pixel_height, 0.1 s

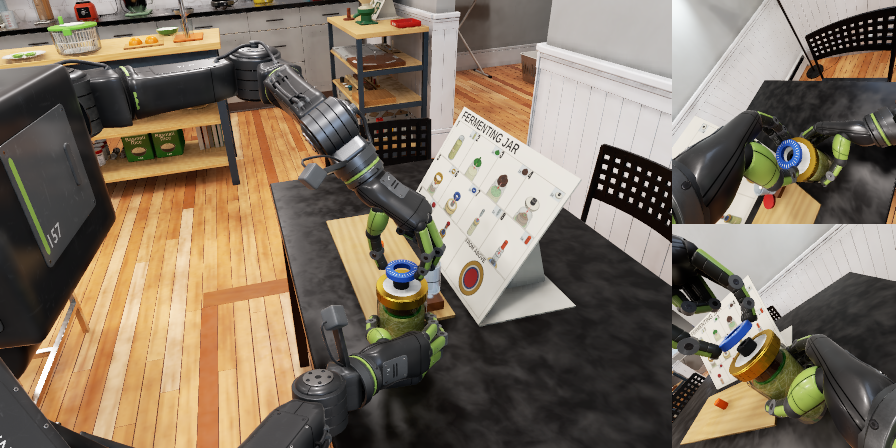R 68 519 589, 8 27 96, 100 0 -8, 69, tips 15 5 125, 21 89 126, 4 90 126, -13 91 122, -28 87 109. L 68 412 587, 0 100 0, -92 0 40, 42, tips 15 -19 124, 24 -76 125, 6 -76 125, -10 -43 56, -22 -41 51. Base. Camera 610, -3 50 87, 100 7 0

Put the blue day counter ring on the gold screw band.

R401321090500500500485t501528497i500487500m500491499r500497500l500501500 L400265195500500500486t500488498i499506499m500505499r500500500l500500500 B500500500
